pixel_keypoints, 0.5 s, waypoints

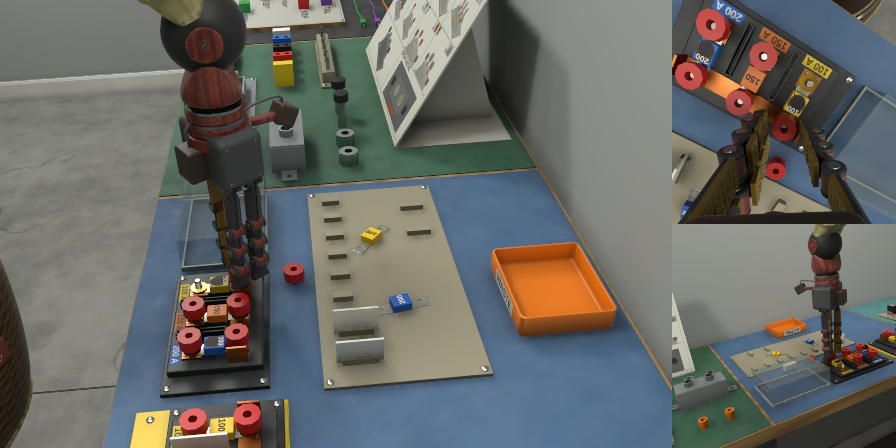R -115 41 859, 4 82 57, -61 -43 66, 31. Camera 583, -4 -82 -57

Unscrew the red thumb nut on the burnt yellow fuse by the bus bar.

R389420500411562505393539495
